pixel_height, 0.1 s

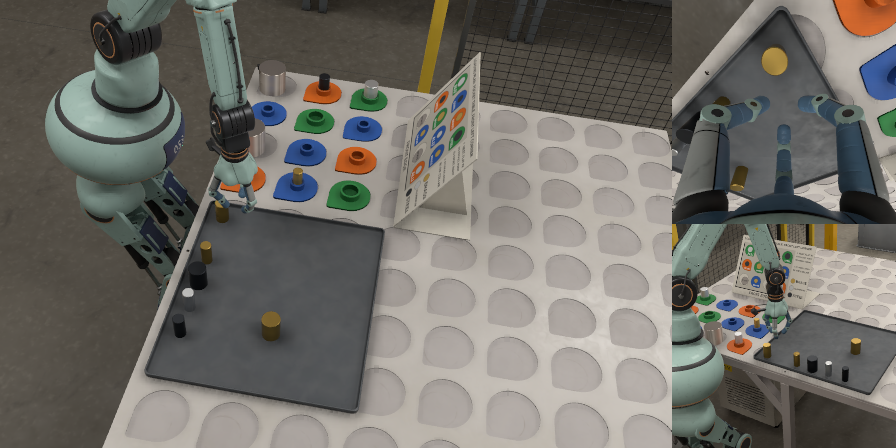R -142 1192 1141, 1 100 1, 97 -1 23, 37, tips 0 -27 147, 23 13 146, -23 13 147. Base. Camera 1292, 5 74 67, 100 -7 0

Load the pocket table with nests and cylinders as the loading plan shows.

R221216097499500501501t500500500i500500500m500500500
